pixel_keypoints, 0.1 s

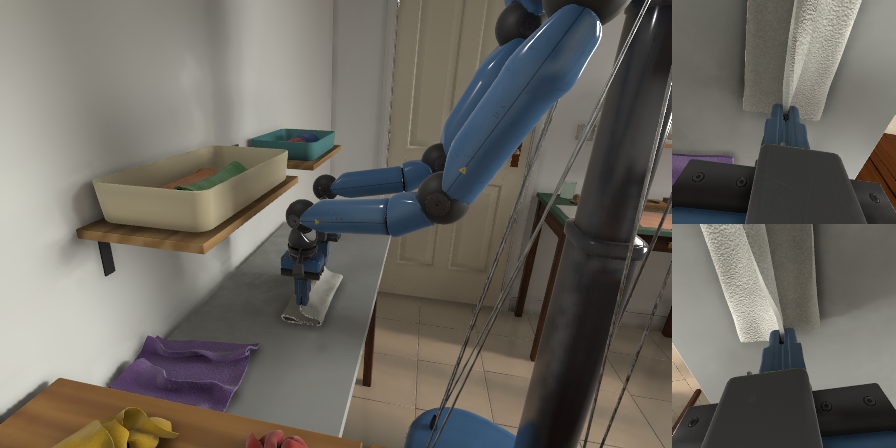R -41 110 1163, -6 95 31, -97 -12 20, 3. L -82 186 964, -3 92 40, 97 11 -19, 4. Base. Camera 577, 2 -94 -35

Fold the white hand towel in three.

R483502506487560505477557506 L461552507466615507459614506 B500500500
